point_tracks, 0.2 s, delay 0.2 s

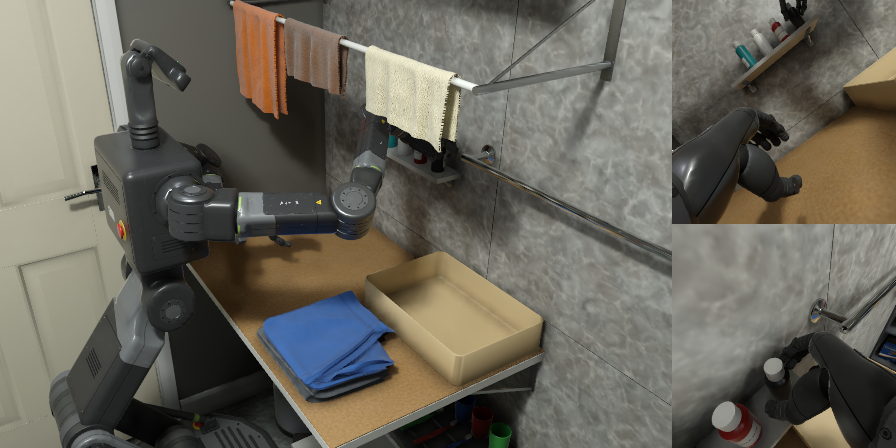R 263 -190 1666, 34 35 87, 87 22 -43, 53, tips 15 12 125, 24 80 125, 6 80 126, -10 41 59, -22 41 53. L -116 31 1840, 63 54 56, -69 73 7, 50, tips 15 -14 124, 21 -79 125, 4 -80 125, -13 -80 122, -27 -82 109. Base. Camera 1806, -1 -89 -46
0: (427.0, 126.5, 1.561)
1: (424.0, 146.5, 1.681)
2: (450.7, 151.4, 1.650)
3: (0.015, 0.012, 0.125)
4: (0.024, 0.080, 0.125)
5: (0.006, 0.080, 0.126)
6: (-0.010, 0.041, 0.059)
7: (-0.022, 0.041, 0.053)
10: (265.2, 210.7, 1.772)
11: (285.9, 242.8, 1.842)
12: (302.7, 224.9, 1.837)
13: (0.015, -0.014, 0.124)
14: (0.021, -0.079, 0.125)
15: (0.004, -0.080, 0.125)
16: (-0.013, -0.080, 0.122)
17: (-0.027, -0.082, 0.109)
base: (0.000, 0.000, 0.000)

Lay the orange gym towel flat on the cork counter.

0: (427.1, 126.2, 1.560)
1: (421.7, 145.8, 1.684)
2: (453.4, 151.6, 1.646)
3: (0.016, 0.006, 0.125)
4: (0.024, 0.087, 0.125)
5: (0.006, 0.088, 0.126)
6: (-0.010, 0.041, 0.063)
7: (-0.022, 0.040, 0.058)
10: (265.1, 210.7, 1.772)
11: (285.8, 242.9, 1.842)
12: (302.7, 224.9, 1.837)
14: (0.021, -0.080, 0.126)
